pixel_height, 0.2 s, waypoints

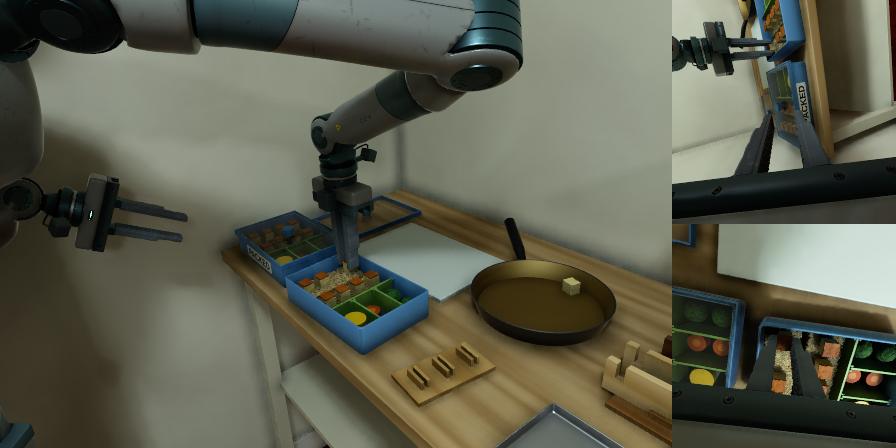R -18 458 845, 1 100 1, 60 0 -80, 20. L -338 355 840, 82 44 37, -39 89 -22, 30. Base. Camera 512, -4 41 91, 100 9 0

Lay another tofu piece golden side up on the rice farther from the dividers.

R347260052500500500499 B500500500
